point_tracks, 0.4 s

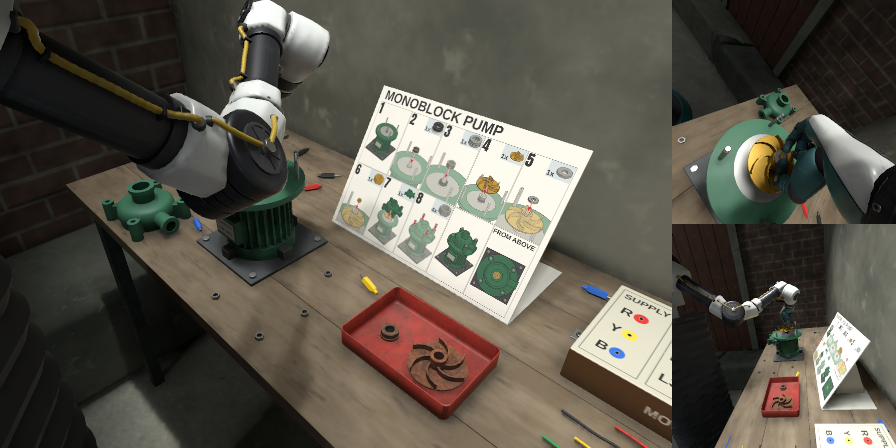R -152 -128 880, 1 83 56, -93 -21 32, 3, tips 18 33 105, 19 58 107, 6 43 73, -10 40 65, -21 39 59. Base. Camera 592, -1 -82 -57
0: (242.8, 86.6, 0.812)
1: (256.1, 153.0, 0.876)
2: (245.3, 151.0, 0.884)
3: (0.018, 0.033, 0.105)
4: (0.019, 0.058, 0.107)
5: (0.006, 0.043, 0.073)
6: (-0.010, 0.040, 0.065)
7: (-0.021, 0.039, 0.059)
base: (0.000, 0.000, 0.000)

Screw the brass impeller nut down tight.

0: (243.8, 86.8, 0.811)
1: (253.5, 154.3, 0.871)
2: (249.4, 150.1, 0.886)
3: (0.019, 0.042, 0.102)
4: (0.020, 0.049, 0.103)
5: (0.007, 0.043, 0.068)
6: (-0.010, 0.040, 0.061)
7: (-0.020, 0.040, 0.055)
